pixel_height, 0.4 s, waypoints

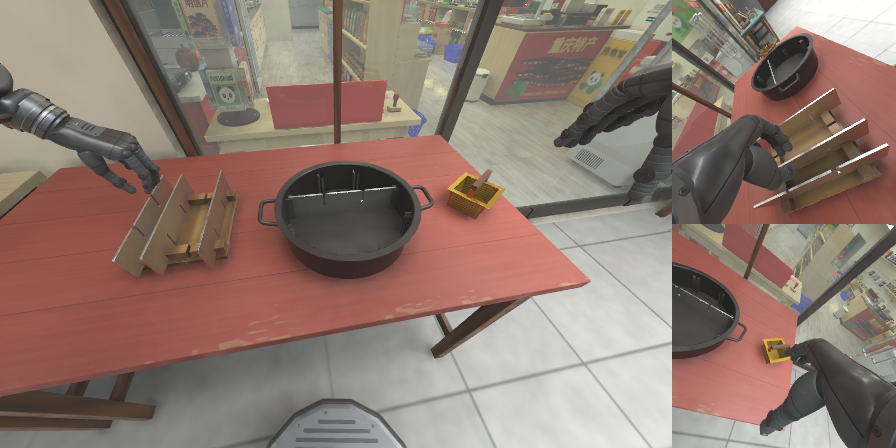R 331 155 248, 0 100 0, 1 0 100, 96, tips 15 -12 123, 21 106 124, 4 106 125, -13 107 122, -28 104 102. L -412 292 373, 1 100 0, -97 1 -23, 18, tips 15 -30 124, 24 -63 126, 7 -63 126, -10 -40 66, -22 -39 60. Base. Camera 436, 0 74 67, 100 0 0

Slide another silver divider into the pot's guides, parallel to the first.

R598160281 L131196118500505501499t500500500i500500500m499501500r500500500l500500500 B500500500
